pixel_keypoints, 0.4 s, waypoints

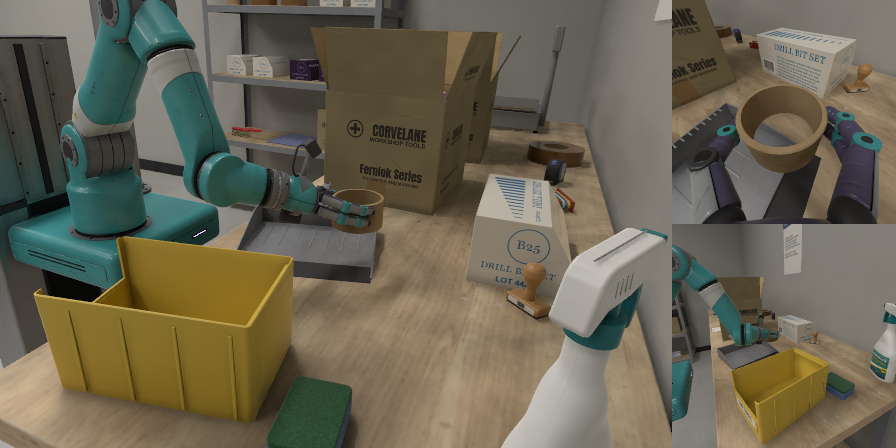R 28 -29 764, 87 17 46, 38 37 -85, 78, tips 0 -48 122, 10 45 123, -10 44 123. Camera 384, 3 -92 -39

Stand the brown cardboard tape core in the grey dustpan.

R419447569465450573490471608t500513500i500490500m500490500
